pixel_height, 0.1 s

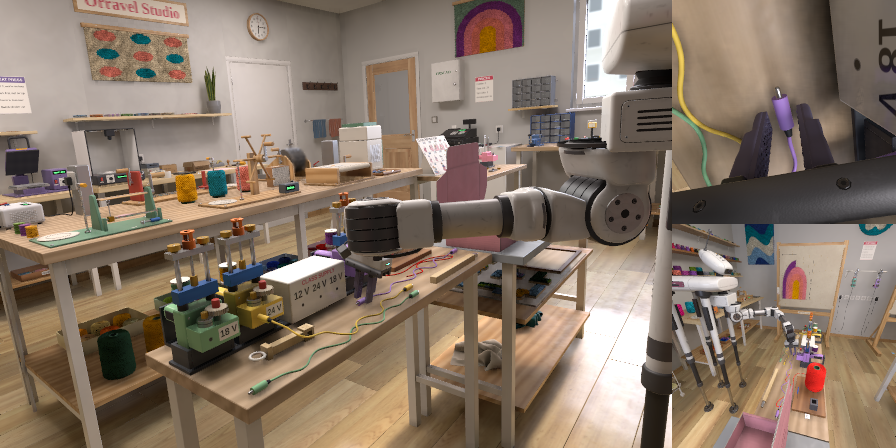R 40 423 1095, -18 98 9, -75 -20 63, 24. Camera 445, -1 21 98, 100 7 0

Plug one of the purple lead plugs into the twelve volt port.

R363297017497500497500
